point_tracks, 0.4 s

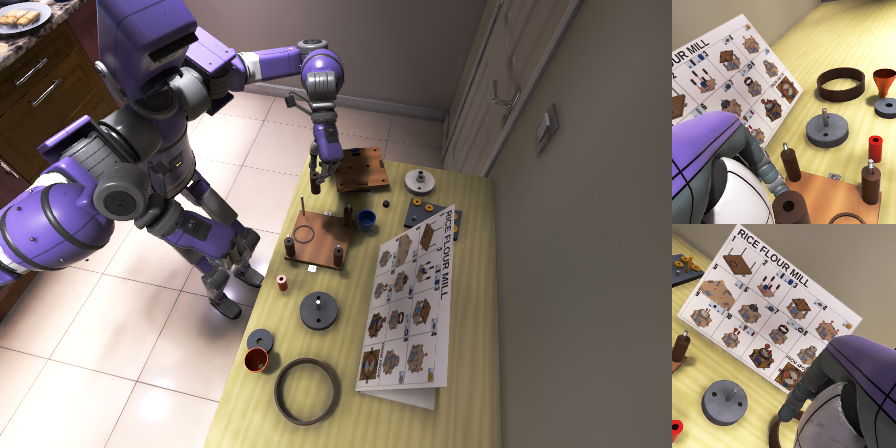R -215 65 700, -2 55 83, 98 17 -9, 18, tips 15 24 124, 15 70 125, 6 43 74, -10 40 66. L -52 -125 950, -30 66 69, -50 -72 48, 10, tips 15 -28 124, 16 -63 125, 6 -45 63, -10 -43 55. Base. Camera 1786, 1 -55 -83
0: (207.0, 222.1, 0.600)
1: (214.9, 254.6, 0.702)
2: (233.4, 258.1, 0.699)
3: (0.015, 0.024, 0.124)
4: (0.015, 0.070, 0.125)
5: (0.006, 0.043, 0.074)
6: (-0.010, 0.040, 0.066)
10: (328.4, 138.0, 0.868)
11: (312.6, 171.7, 0.957)
12: (318.1, 179.4, 0.943)
13: (0.015, -0.028, 0.124)
14: (0.016, -0.063, 0.125)
15: (0.006, -0.045, 0.063)
16: (-0.010, -0.043, 0.055)
base: (0.000, 0.000, 0.000)

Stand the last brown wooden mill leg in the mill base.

0: (207.1, 222.2, 0.600)
1: (215.0, 254.7, 0.702)
2: (233.4, 258.2, 0.699)
6: (-0.010, 0.040, 0.065)
10: (315.9, 141.0, 0.886)
11: (301.8, 174.5, 0.974)
12: (305.0, 179.6, 0.964)
13: (0.016, -0.041, 0.120)
14: (0.018, -0.049, 0.121)
15: (0.006, -0.045, 0.062)
16: (-0.010, -0.043, 0.056)
